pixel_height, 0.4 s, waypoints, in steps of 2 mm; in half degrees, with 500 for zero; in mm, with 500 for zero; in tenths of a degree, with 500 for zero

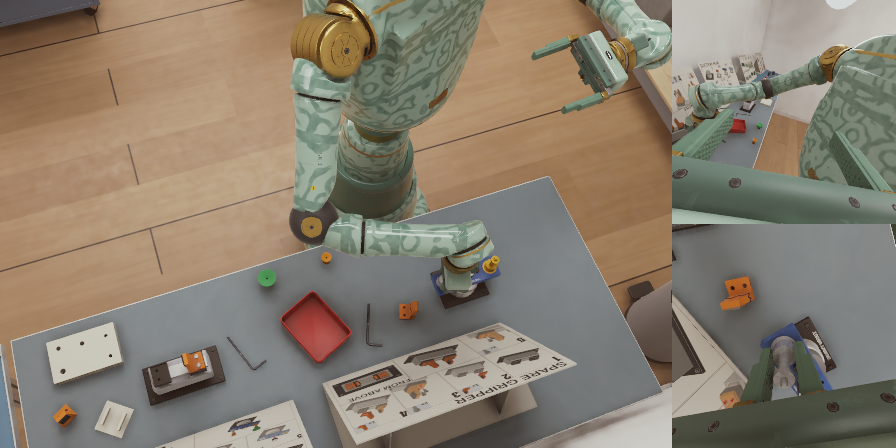R 306 1317 444, 0 100 0, -2 0 100, 23. L 460 989 726, -92 7 -38, -38 -9 92, 110. Base. Camera 2288, 5 92 39, 100 -5 0

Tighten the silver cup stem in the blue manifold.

R444278485501595500490 L553080650 B500500500
